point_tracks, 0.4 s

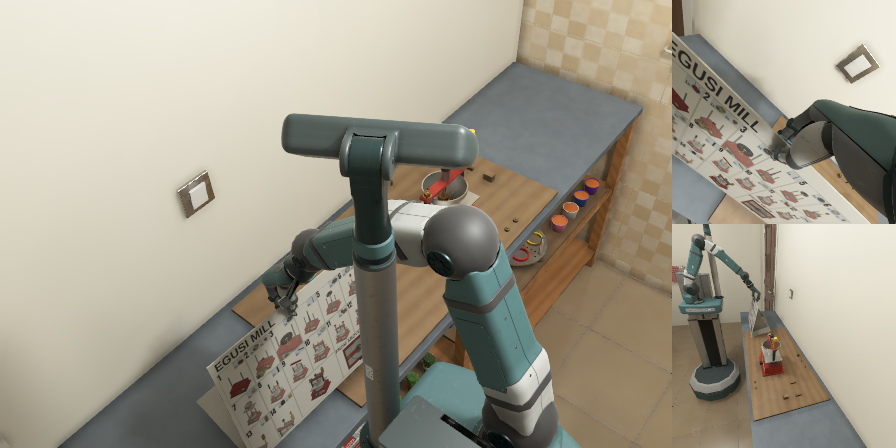R -98 172 1344, 18 75 64, -74 -33 59, 0, tips 15 39 124, 23 52 125, 6 51 126. Base. Camera 1378, -8 -70 -71
0: (273.1, 265.7, 1.268)
1: (290.5, 309.4, 1.339)
2: (283.7, 305.4, 1.350)
3: (0.015, 0.039, 0.124)
4: (0.023, 0.052, 0.125)
5: (0.006, 0.051, 0.126)
base: (0.000, 0.000, 0.000)

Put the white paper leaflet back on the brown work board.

0: (273.1, 265.5, 1.267)
1: (290.5, 309.2, 1.338)
2: (283.7, 305.2, 1.350)
3: (0.017, 0.053, 0.118)
4: (0.022, 0.045, 0.122)
5: (0.006, 0.044, 0.123)
base: (0.117, 0.000, 0.000)
